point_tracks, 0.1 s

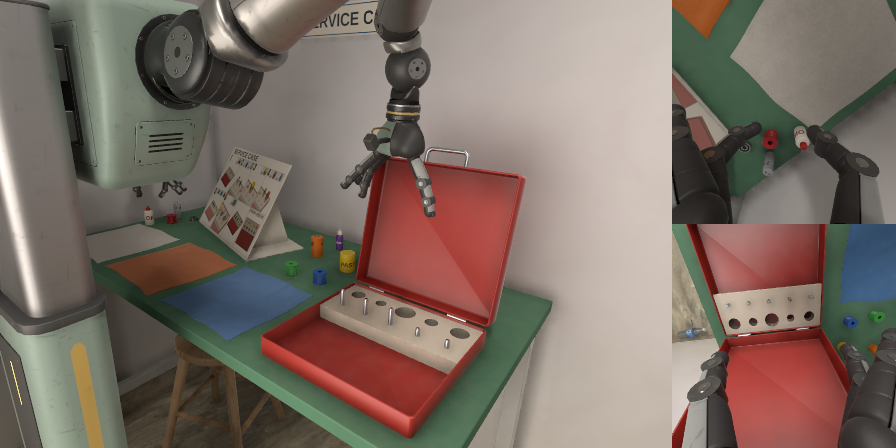R 111 -48 795, -5 93 36, -77 -26 58, 126, tips 0 -76 145, 23 102 129, 0 74 147, -23 102 129. L -607 -102 1367, -4 95 31, -100 -2 -4, 52, tips 0 36 145, 23 -103 129, 0 -34 146, -23 -103 129. Base. Camera 481, 2 -95 -31
0: (399.8, 134.3, 0.752)
1: (427.9, 207.2, 0.753)
2: (362.2, 189.5, 0.837)
3: (0.000, -0.076, 0.145)
4: (0.023, 0.102, 0.129)
5: (0.000, 0.074, 0.147)
6: (-0.023, 0.102, 0.129)
10: (145.6, 155.0, 1.330)
11: (138.2, 191.4, 1.365)
12: (160.6, 192.0, 1.368)
13: (0.000, 0.036, 0.145)
14: (0.023, -0.103, 0.129)
15: (0.000, -0.034, 0.146)
16: (-0.023, -0.103, 0.129)
base: (0.000, 0.000, 0.000)

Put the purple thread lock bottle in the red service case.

0: (404.2, 139.2, 0.743)
1: (428.7, 214.3, 0.745)
2: (366.5, 191.5, 0.836)
3: (0.000, -0.075, 0.145)
4: (0.023, 0.102, 0.130)
6: (-0.023, 0.102, 0.130)
10: (145.6, 155.1, 1.330)
11: (138.1, 191.5, 1.365)
12: (160.6, 192.1, 1.369)
14: (0.023, -0.102, 0.129)
16: (-0.023, -0.102, 0.129)
